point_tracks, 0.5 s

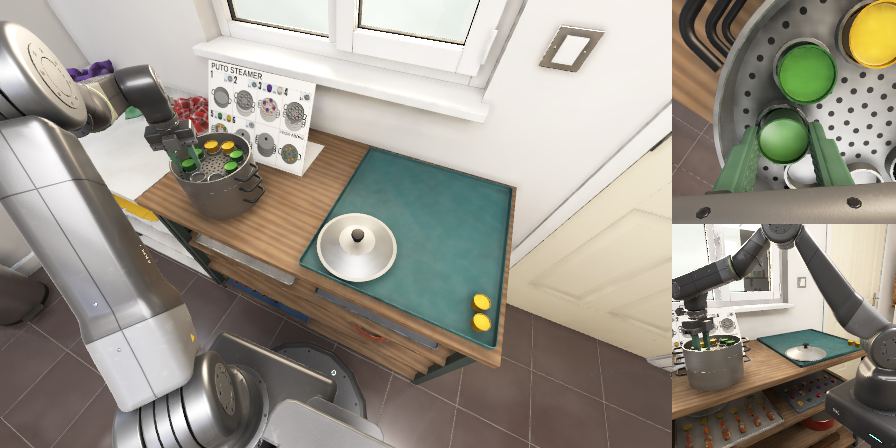R -430 -176 767, 0 59 81, 95 -25 19, 38. Base. Camera 1446, 0 -59 -81
0: (166.5, 126.0, 0.670)
1: (177.1, 164.7, 0.762)
2: (198.0, 160.6, 0.772)
base: (0.000, 0.000, 0.000)

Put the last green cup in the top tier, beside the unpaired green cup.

0: (167.0, 126.4, 0.672)
1: (175.6, 165.3, 0.762)
2: (200.4, 160.5, 0.775)
